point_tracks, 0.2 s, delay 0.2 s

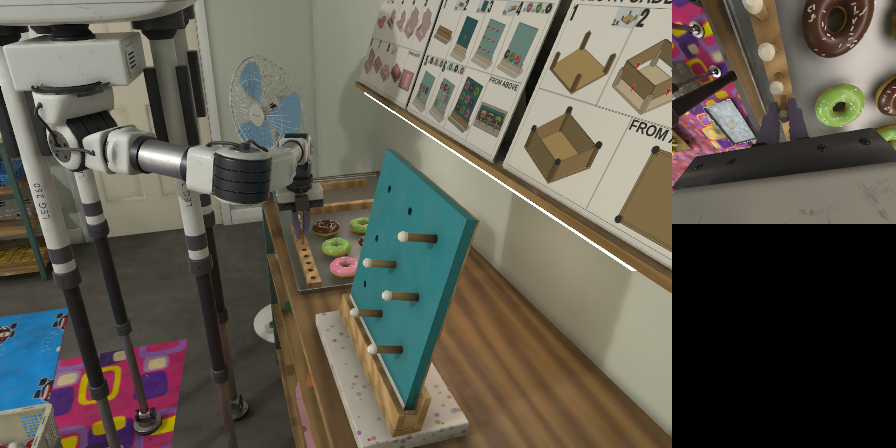R -88 19 1269, 2 90 45, 98 -11 18, 13. Base. Camera 1430, -2 -90 -44
0: (298.2, 186.9, 1.216)
1: (294.2, 231.2, 1.266)
2: (307.0, 229.7, 1.272)
base: (0.000, 0.000, 0.000)

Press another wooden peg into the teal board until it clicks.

0: (297.0, 167.4, 1.168)
1: (297.4, 213.3, 1.223)
2: (305.4, 212.2, 1.226)
